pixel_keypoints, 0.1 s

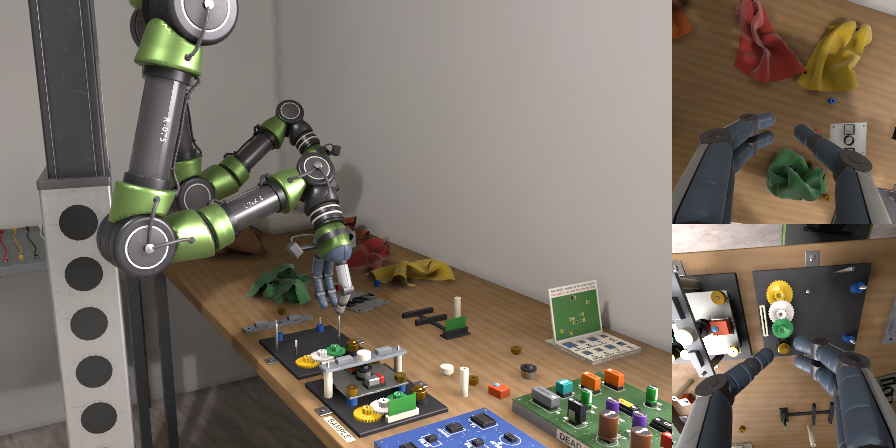R -4 146 1231, 3 97 25, -49 -21 85, 21, tips 0 -20 146, 12 19 147, -12 18 147. L -22 -59 1730, 26 90 34, 58 14 -80, 20, tips 0 20 146, 12 -18 147, -12 -18 147. Base. Camera 1330, -2 -97 -22

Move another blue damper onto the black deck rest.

R495518498503616496491604500t500500501i500500500m500500500 L478400500494466502487463498t500500500i500500500m500500500
